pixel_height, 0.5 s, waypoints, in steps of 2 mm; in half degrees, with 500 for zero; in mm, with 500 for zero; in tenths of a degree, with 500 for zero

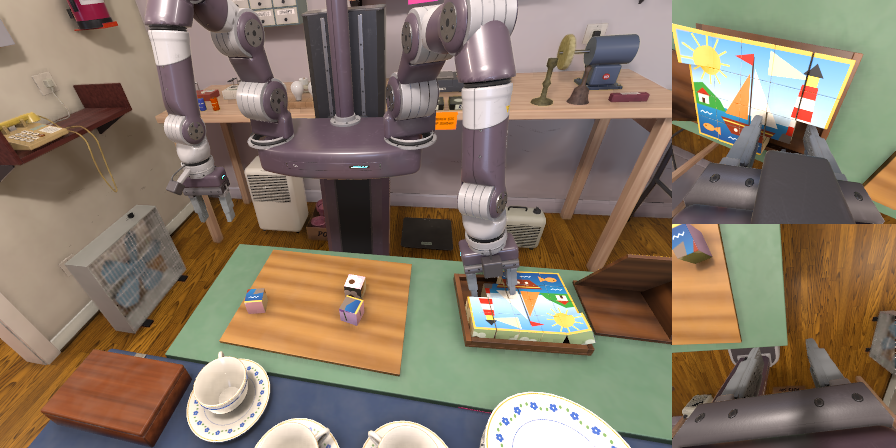R -340 456 691, 0 100 0, -99 0 10, 60. L 272 543 477, 24 97 -4, -96 24 14, 60. Base. Camera 1357, -5 59 80, 100 9 0

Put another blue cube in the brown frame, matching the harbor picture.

R216214451 L488278421502508502500 B500500500
